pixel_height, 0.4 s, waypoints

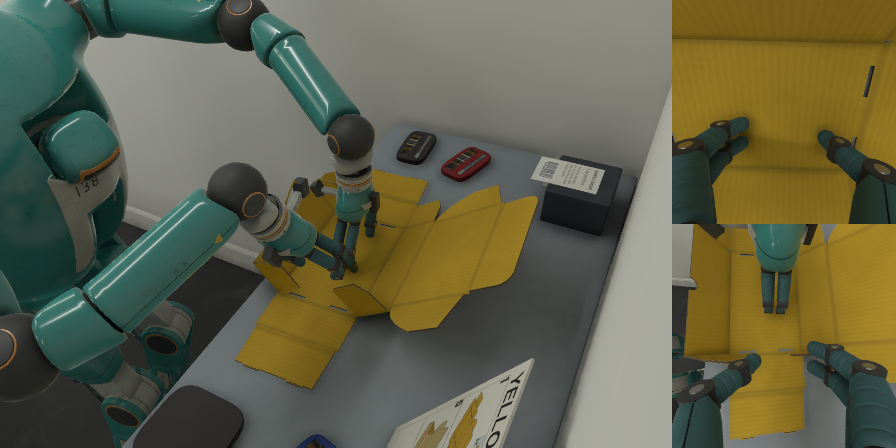R -83 640 624, 31 89 33, 89 -15 -43, 50, tips 0 -34 145, 12 33 147, -12 33 146. L -19 741 759, 0 100 -1, 46 1 89, 75, tips 0 46 145, 12 -45 146, -12 -47 146. Base. Camera 759, -6 67 74, 100 8 0

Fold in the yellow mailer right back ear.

R277239104488498475489t500506500i500493500m500494500 L358248009500500500501t500500501i500500501m500499500 B500500500
